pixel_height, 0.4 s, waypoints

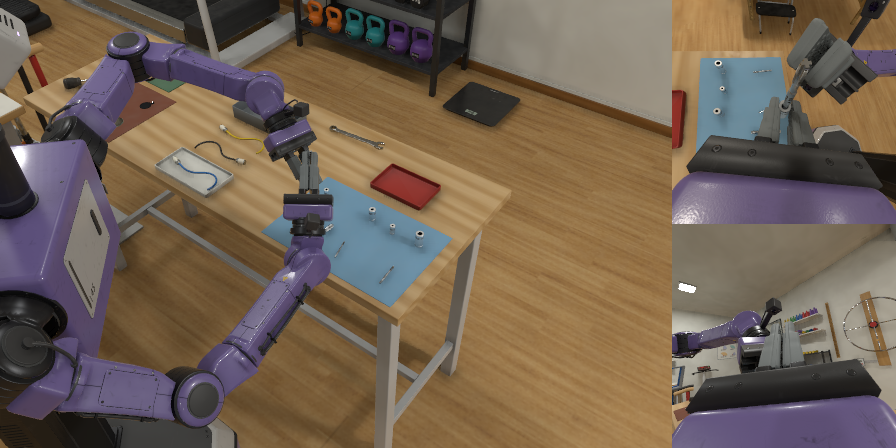R -75 768 970, 4 -67 74, 100 1 -5, 6. L -78 846 990, 44 66 -61, -81 -1 -59, 16. Camera 1030, -2 70 71, 100 3 0

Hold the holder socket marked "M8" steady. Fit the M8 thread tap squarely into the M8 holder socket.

R308161253500510499494 L310181184500500500484
